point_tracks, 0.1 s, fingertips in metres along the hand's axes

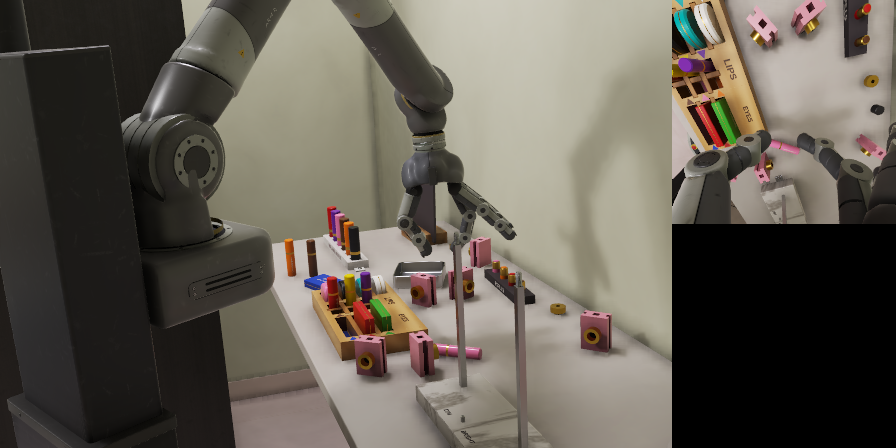R 193 35 1516, 13 97 20, 99 -11 -13, 32, tips 0 -29 176, 30 125 157, 0 27 178, -30 124 157. Base. Camera 593, -8 -97 -24
0: (432.3, 178.4, 1.492)
1: (425.2, 243.5, 1.520)
2: (453.6, 240.6, 1.513)
3 thumb: (0.000, -0.029, 0.176)
4 index: (0.030, 0.125, 0.157)
5 middle: (0.000, 0.027, 0.178)
6 ring: (-0.030, 0.124, 0.157)
base: (0.000, 0.000, 0.000)

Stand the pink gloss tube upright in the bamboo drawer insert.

0: (432.2, 185.9, 1.499)
1: (425.7, 251.8, 1.518)
2: (454.5, 247.5, 1.519)
3 thumb: (0.000, -0.030, 0.176)
5 middle: (0.000, 0.028, 0.178)
6 ring: (-0.030, 0.125, 0.157)
